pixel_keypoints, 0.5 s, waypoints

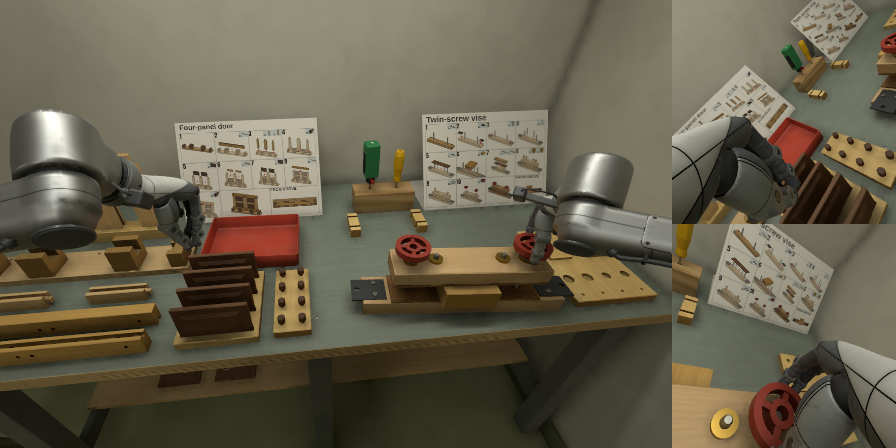R 409 43 675, 0 80 60, 47 -54 70, 65, tips 12 9 134, 26 91 136, 7 91 136, -11 46 61. L -251 28 558, 0 79 61, -32 57 -75, 0, tips 18 -45 134, 26 -55 135, 6 -53 135, -11 -45 65. Base. Head -1 37. Camera 1414, 0 -79 -61

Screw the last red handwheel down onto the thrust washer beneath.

R717455501693543510696515492t501530496i499486499m500486498r500499500 L331431500349528500357517500t500497499i499502499m500500500r500500500 B500500500 E499500
